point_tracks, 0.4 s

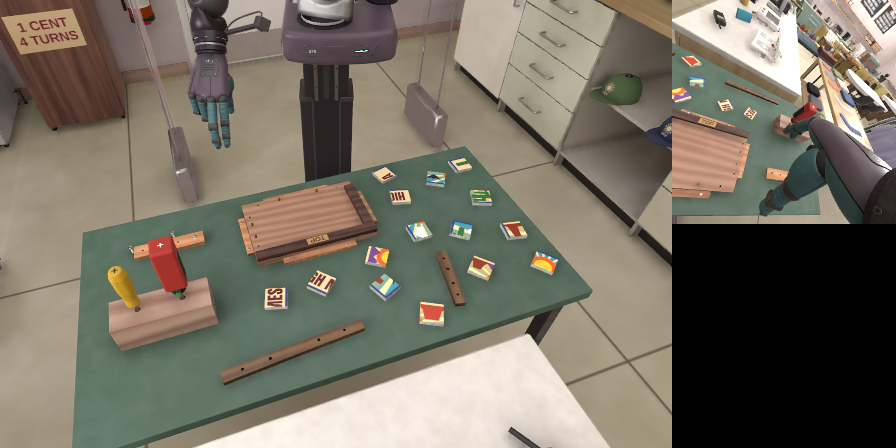R -225 -204 941, 0 69 73, 2 73 -69, 96, tips 15 -12 123, 24 105 124, 6 106 125, -10 40 66, -21 39 60. Base. Camera 1675, 0 -69 -73
0: (214.2, 69.2, 0.853)
1: (229.3, 107.9, 0.980)
2: (221.3, 140.7, 0.901)
3: (0.015, -0.012, 0.123)
4: (0.024, 0.105, 0.124)
5: (0.006, 0.106, 0.125)
6: (-0.010, 0.040, 0.066)
7: (-0.021, 0.039, 0.060)
base: (0.000, 0.000, 0.000)

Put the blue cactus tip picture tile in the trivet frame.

0: (213.0, 68.0, 0.855)
1: (228.4, 106.9, 0.982)
2: (220.2, 139.5, 0.902)
5: (0.005, 0.106, 0.125)
6: (-0.010, 0.040, 0.067)
7: (-0.021, 0.039, 0.061)
base: (0.012, 0.010, 0.000)
